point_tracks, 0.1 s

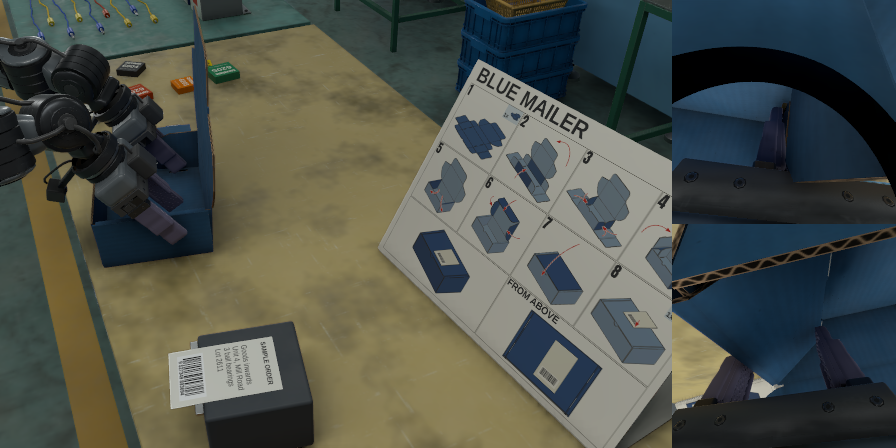R -234 -11 978, 54 55 63, -24 -62 75, 64. L -273 -107 1165, 55 58 61, -24 -59 77, 7. Base. Camera 1489, 0 -80 -60
0: (107.9, 164.9, 0.902)
1: (173.2, 234.3, 0.947)
2: (169.6, 198.1, 1.010)
10: (122.7, 112.6, 1.093)
11: (174.0, 156.3, 1.176)
12: (174.9, 164.4, 1.155)
base: (0.000, 0.000, 0.000)

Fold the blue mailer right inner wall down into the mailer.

0: (112.2, 184.5, 0.917)
1: (176.2, 252.9, 0.957)
2: (172.9, 218.0, 1.022)
10: (121.4, 119.4, 1.100)
11: (173.6, 162.6, 1.180)
12: (174.2, 168.7, 1.164)
